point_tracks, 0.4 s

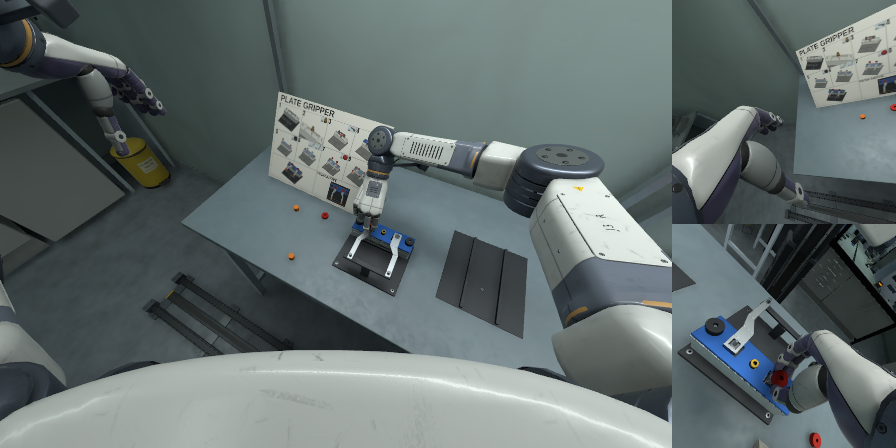R 105 -5 656, 0 57 82, -32 78 -54, 17, tips 15 28 124, 24 61 125, 6 61 125, -10 40 63, -21 39 57. L -331 -165 380, 0 58 82, -1 82 -58, 96, tips 15 12 123, 21 -106 124, 4 -106 125, -13 -107 122, -28 -104 102. Camera 628, 0 -58 -82
0: (377.0, 193.3, 0.558)
1: (372.2, 216.4, 0.666)
2: (369.2, 226.3, 0.646)
3: (0.015, 0.028, 0.124)
4: (0.024, 0.061, 0.125)
5: (0.006, 0.061, 0.125)
6: (-0.010, 0.040, 0.063)
7: (-0.021, 0.039, 0.057)
10: (71.6, 36.7, 0.282)
11: (120.2, 146.8, 0.346)
12: (155.8, 107.9, 0.413)
13: (0.015, 0.012, 0.123)
14: (0.021, -0.106, 0.124)
15: (0.004, -0.106, 0.125)
16: (-0.013, -0.107, 0.122)
17: (-0.028, -0.104, 0.102)

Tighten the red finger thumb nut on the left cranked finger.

0: (376.2, 193.8, 0.557)
1: (373.5, 220.1, 0.659)
2: (367.2, 223.2, 0.653)
3: (0.016, 0.042, 0.120)
4: (0.023, 0.053, 0.123)
5: (0.005, 0.054, 0.122)
6: (-0.010, 0.040, 0.060)
7: (-0.021, 0.039, 0.054)
10: (71.2, 36.7, 0.281)
11: (120.0, 146.9, 0.346)
12: (155.6, 107.9, 0.413)
